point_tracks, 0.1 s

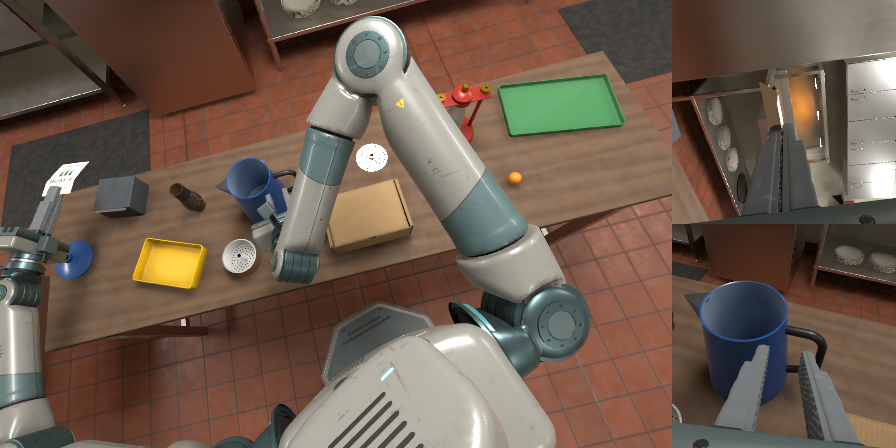R -140 -64 773, -26 -51 82, 92 -38 6, 30. L -694 -79 795, 2 -92 38, -12 -38 -92, 0. Base. Camera 911, -11 -32 -94
0: (283.6, 221.6, 0.675)
1: (267.3, 200.3, 0.772)
2: (286.7, 192.5, 0.775)
10: (37.1, 236.7, 0.749)
11: (51.5, 189.3, 0.786)
12: (59.0, 193.1, 0.804)
base: (0.000, 0.000, 0.000)

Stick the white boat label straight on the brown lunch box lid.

0: (284.7, 221.8, 0.674)
1: (268.1, 200.3, 0.770)
2: (287.6, 192.5, 0.773)
10: (37.0, 236.7, 0.746)
11: (51.4, 189.1, 0.783)
12: (58.8, 192.9, 0.801)
base: (-0.020, -0.030, 0.003)
